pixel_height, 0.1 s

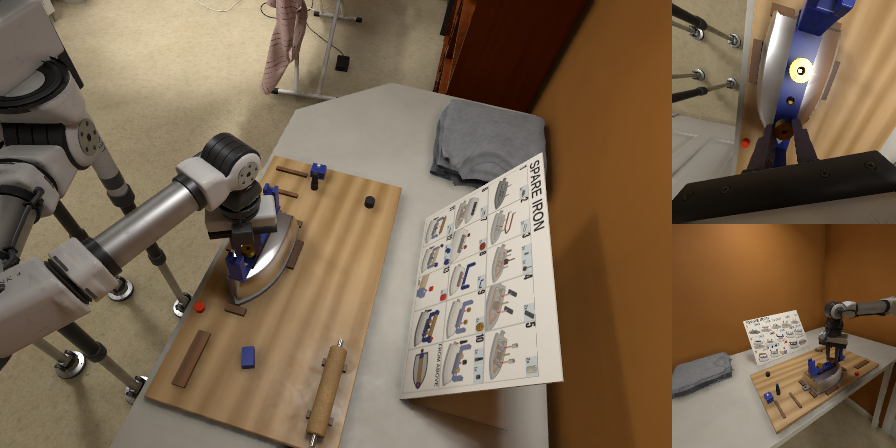R -117 637 407, 0 100 0, 98 0 19, 24. Base. Camera 752, 6 80 60, 100 -7 0

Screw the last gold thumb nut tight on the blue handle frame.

R247247115501557499491
